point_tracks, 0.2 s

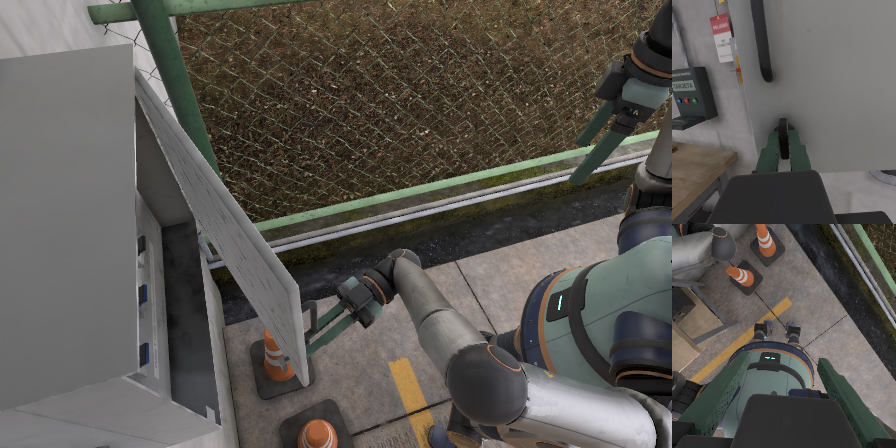R 368 -101 543, -4 57 82, 46 -72 52, 80. L -49 203 610, -77 53 -34, -63 -64 43, 11. Camera 1808, 4 -57 -82
0: (639.8, 84.4, 0.444)
1: (577.9, 177.4, 0.516)
2: (584.8, 135.7, 0.569)
10: (359.1, 300.5, 0.652)
11: (300.2, 336.8, 0.617)
12: (311.1, 351.1, 0.604)

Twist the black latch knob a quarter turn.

0: (639.5, 84.4, 0.444)
1: (577.7, 177.4, 0.516)
2: (584.5, 135.7, 0.569)
10: (360.2, 297.2, 0.653)
11: (299.5, 330.8, 0.621)
12: (315.3, 350.9, 0.602)
